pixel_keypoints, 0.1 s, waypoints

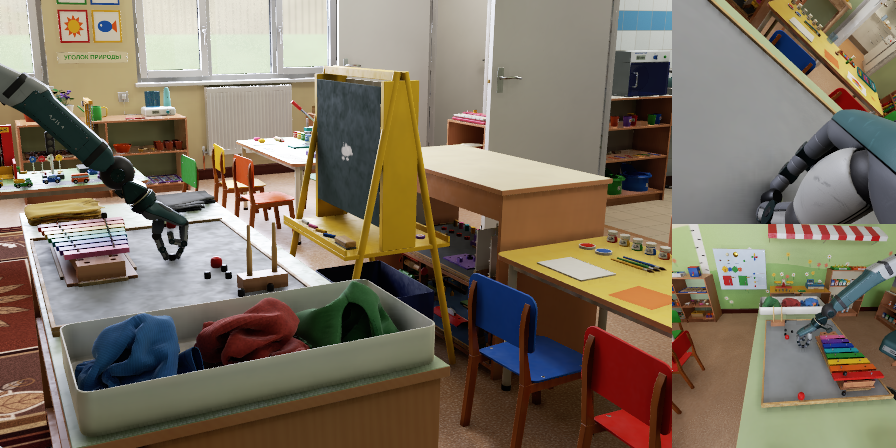R -391 72 1767, 0 97 25, 94 -8 32, 4, tips 16 32 124, 16 59 125, 7 44 67. Base. Camera 534, 0 -97 -25

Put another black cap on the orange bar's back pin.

R332455498332529498339528497t500504499i500496499m500500500 B500500500
